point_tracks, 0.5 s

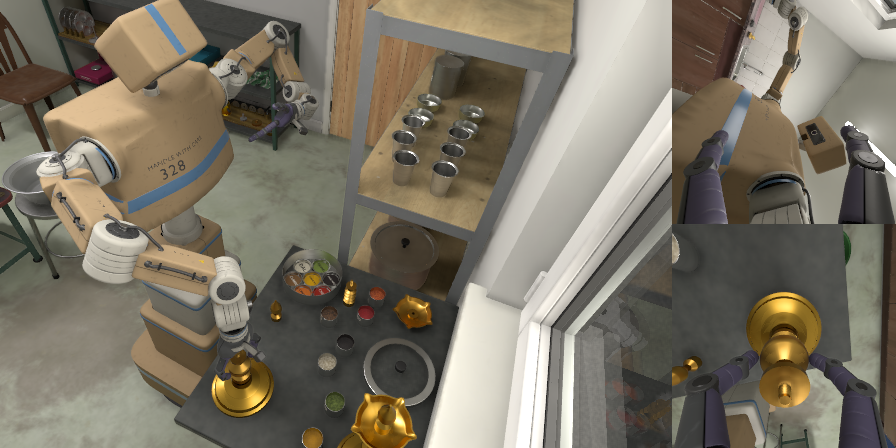R -234 338 1045, -8 71 70, -63 51 -59, 58, tips 0 -38 146, 0 37 147. L -215 -300 1288, -49 41 -77, 59 -50 -64, 126, tips 0 75 146, 0 -74 147. Base. Camera 1119, 7 -71 -70
0: (234.1, 336.9, 0.961)
1: (250.4, 351.7, 1.068)
2: (225.8, 374.4, 1.022)
3: (0.000, -0.038, 0.146)
4: (0.000, 0.037, 0.147)
10: (286.2, 113.4, 1.380)
11: (275.2, 105.8, 1.241)
12: (251.7, 137.5, 1.335)
13: (0.000, 0.075, 0.146)
14: (0.000, -0.074, 0.147)
base: (0.000, 0.000, 0.000)

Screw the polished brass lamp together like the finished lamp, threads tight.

0: (234.1, 337.1, 0.961)
1: (247.5, 355.1, 1.062)
2: (228.7, 371.0, 1.029)
3: (0.000, -0.033, 0.146)
4: (0.000, 0.032, 0.147)
10: (286.1, 113.4, 1.380)
11: (275.1, 105.8, 1.241)
12: (251.6, 137.5, 1.335)
